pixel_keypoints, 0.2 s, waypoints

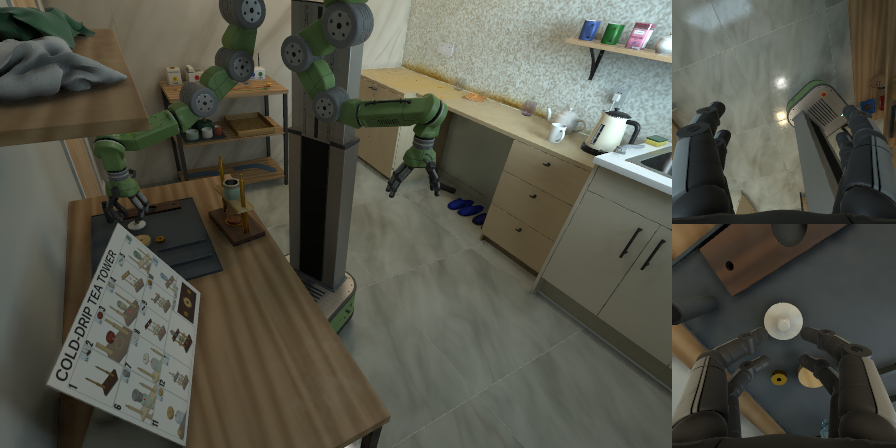R -693 -25 1235, -7 82 57, 100 3 7, 35, tips 19 -25 147, 18 26 146, -18 26 146, -18 -26 146. L 243 -106 1155, -7 82 57, -98 4 -17, 126, tips 18 74 147, 18 -74 147, -18 -74 147, -18 74 147. Base. Camera 791, 7 -82 -57

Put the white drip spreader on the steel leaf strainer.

R287447507290492507303493507t500501500i500499500m500499500r500501500 L583396500 B500500500
